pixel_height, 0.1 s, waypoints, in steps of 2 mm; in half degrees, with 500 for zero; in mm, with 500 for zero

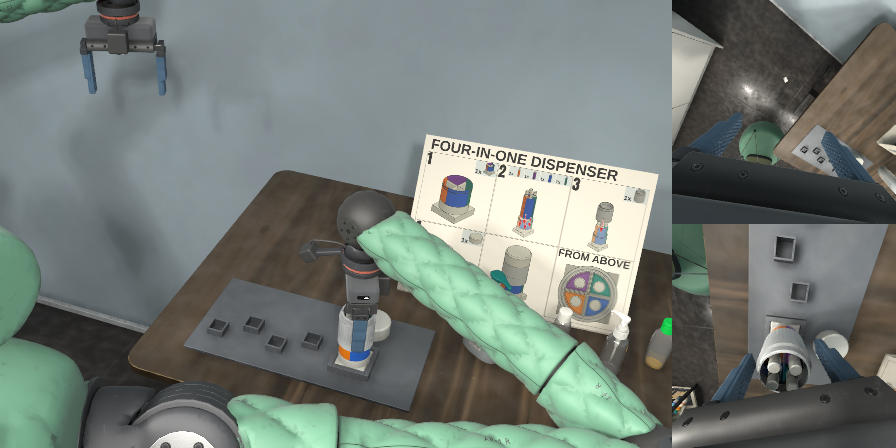R 78 821 899, 0 100 0, -2 0 100, 82. L -341 566 1220, 0 100 0, 100 0 6, 110. Camera 1661, 3 57 82, 100 -5 0

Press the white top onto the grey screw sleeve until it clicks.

R356318427500500500500 L127086547500500500500
